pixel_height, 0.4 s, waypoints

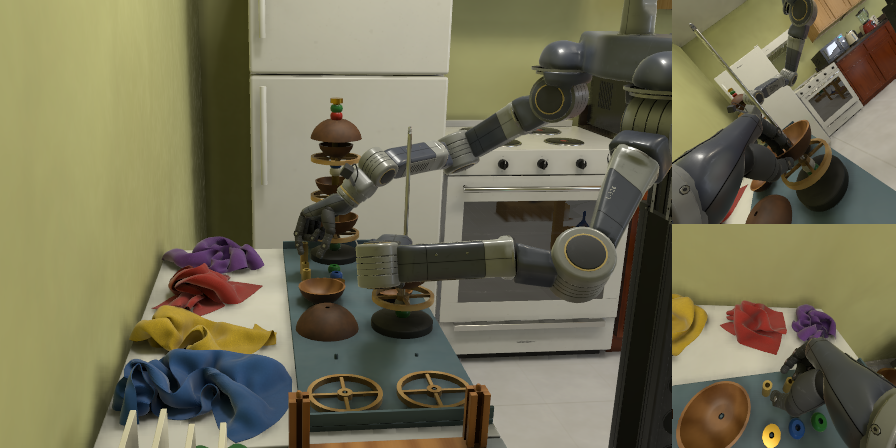R -48 511 1531, -18 91 -38, -91 0 41, 17, tips 15 24 124, 15 69 125, 7 43 75, -10 40 66, -22 40 59. L 126 473 1262, 12 80 58, -15 59 -79, 1, tips 15 -39 124, 24 -55 125, 6 -55 125, -10 -43 56, -22 -42 51. Base. Camera 601, 0 28 96, 100 -1 0

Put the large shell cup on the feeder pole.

R310249090t500500500i500501500m500500500r500500500l500500500 L399287109500500500499t500501500i500499500m500499500r500500500l500500500
